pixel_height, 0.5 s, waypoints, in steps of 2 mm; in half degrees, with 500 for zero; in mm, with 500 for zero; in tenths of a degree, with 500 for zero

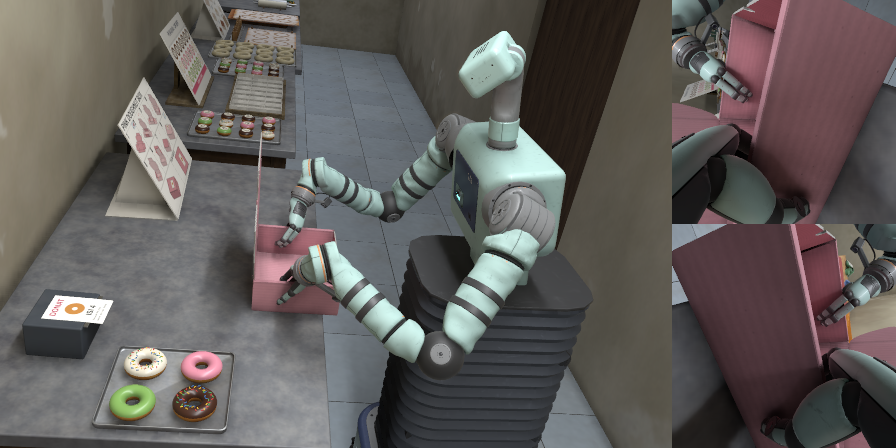R -37 839 1449, -50 86 -4, 7 0 -100, 5, tips 13 31 104, 17 49 105, 4 50 104. L -18 837 1199, -50 87 -4, 7 0 -100, 9, tips 13 -28 104, 17 -49 105, 4 -49 105. Base. Camera 1676, 6 47 88, 99 -13 0

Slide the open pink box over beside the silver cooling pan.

R260242418501498500495t501509497i500493497m500497499 L259298419499497500491t501488496i500508497m500504498 B500500500
